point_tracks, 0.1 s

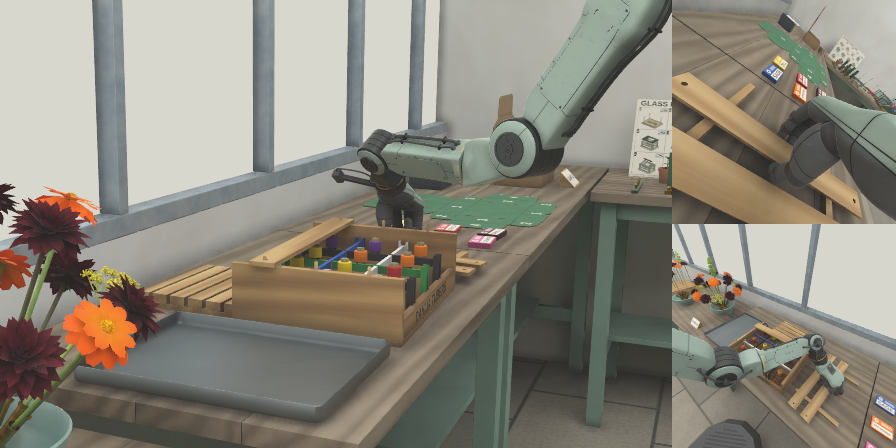R 125 56 1969, 0 97 23, 46 -21 87, 40, tips 20 26 148, 31 85 150, 8 84 150, -13 49 75. Base. Camera 467, 1 -98 -20
0: (394.6, 193.8, 1.941)
1: (388.3, 252.4, 1.944)
2: (399.5, 245.9, 1.995)
3: (0.020, 0.026, 0.148)
4: (0.031, 0.085, 0.150)
5: (0.008, 0.084, 0.150)
6: (-0.013, 0.049, 0.075)
base: (0.000, 0.000, 0.000)

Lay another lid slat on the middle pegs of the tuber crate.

0: (394.6, 191.3, 1.941)
1: (389.7, 249.0, 1.949)
2: (398.1, 244.2, 1.988)
3: (0.021, 0.036, 0.147)
4: (0.031, 0.080, 0.149)
5: (0.008, 0.079, 0.148)
6: (-0.013, 0.049, 0.072)
